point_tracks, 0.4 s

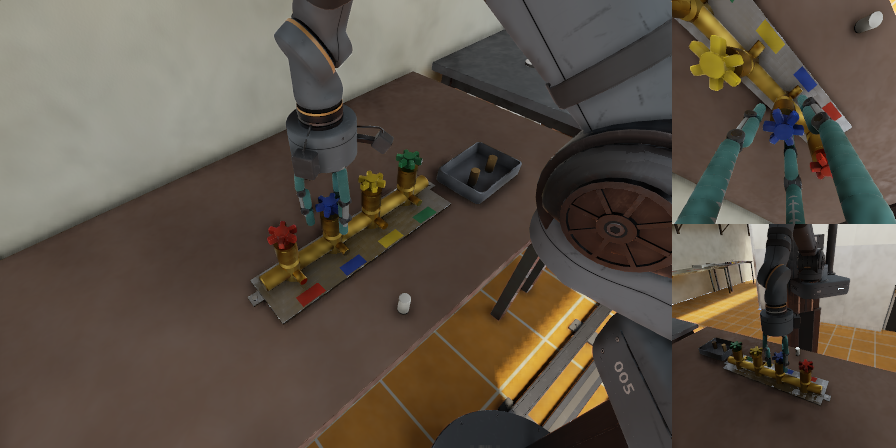R -10 -16 633, 6 67 74, 62 56 -55, 58. Base. Camera 552, -6 -67 -74
0: (324.4, 161.7, 0.544)
1: (316.9, 203.0, 0.655)
2: (343.2, 226.6, 0.611)
base: (0.000, 0.000, 0.000)

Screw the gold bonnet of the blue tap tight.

0: (324.5, 161.5, 0.544)
1: (308.9, 212.2, 0.640)
2: (350.9, 216.8, 0.626)
